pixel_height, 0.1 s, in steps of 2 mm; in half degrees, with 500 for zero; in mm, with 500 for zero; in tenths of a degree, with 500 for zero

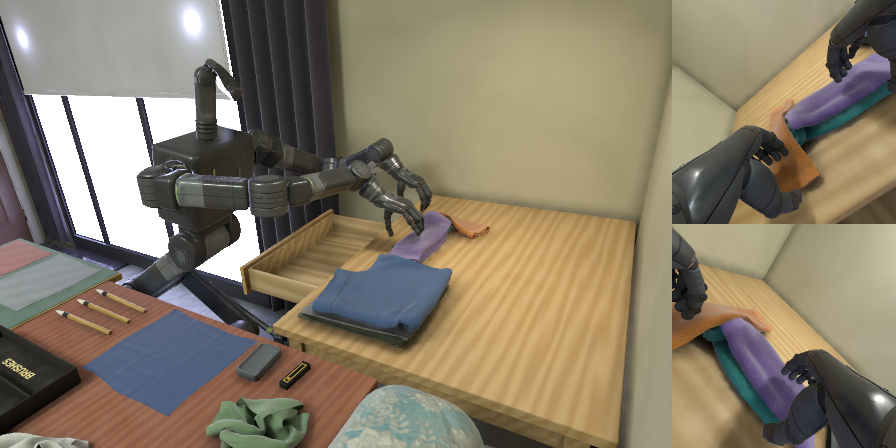R 166 580 1259, 18 98 -6, 94 -19 -29, 72, tips 15 3 124, 21 90 125, 4 90 126, -12 90 122, -28 92 108. L 222 583 1450, 12 99 -8, -82 14 56, 50, tips 15 -14 124, 21 -79 125, 4 -80 126, -13 -80 122, -27 -82 110. Base. Camera 1413, -3 40 92, 100 7 0

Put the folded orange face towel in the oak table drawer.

R404231413500500500501t500500500i500500500m500500500r500500500l500500500 L413208412500500500501t500499500i500500500r500500500l500499500 B500500500
